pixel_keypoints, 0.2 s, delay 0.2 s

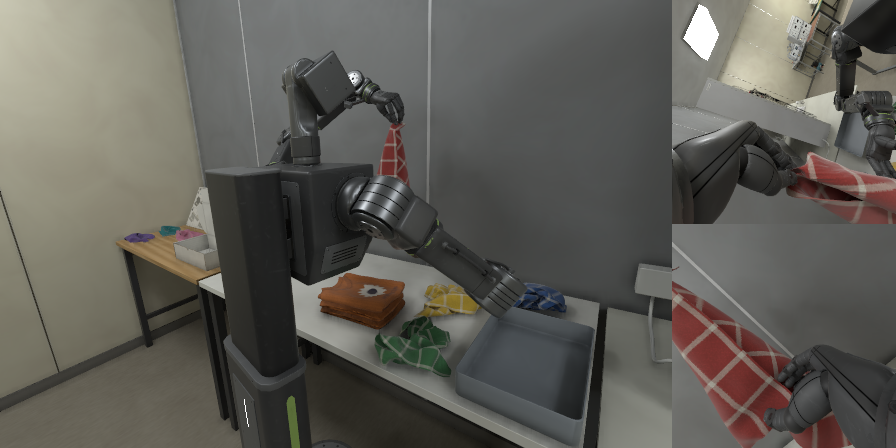R 192 -88 1054, -41 -20 89, 91 -16 38, 36, tips 13 15 104, 17 63 106, 3 64 105, -11 65 102, -23 66 92. L 193 -327 1026, 54 83 17, -39 6 92, 0, tips 12 -30 105, 18 -40 105, 3 -41 106, -11 -38 102, -24 -40 92. Base. Camera 547, -6 -97 -25

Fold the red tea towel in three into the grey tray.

R575465510547459511559456508t500500501i500500500m500500500r500500500l500500500 L540296500t505470485i498516493m501510494r500499500l501499500 B500500500
